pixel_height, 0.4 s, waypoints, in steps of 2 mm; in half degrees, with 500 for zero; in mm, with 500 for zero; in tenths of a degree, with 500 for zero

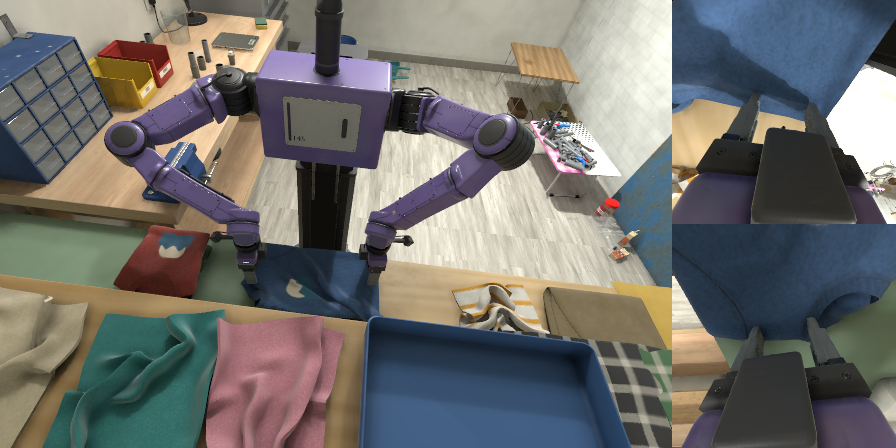R -191 881 560, 0 100 0, 1 0 -100, 64. L 160 881 569, 0 100 0, -1 0 100, 65. Base. Camera 1686, 5 76 65, 100 -6 0

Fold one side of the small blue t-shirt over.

R253269402500500500503 L370270402 B500500500
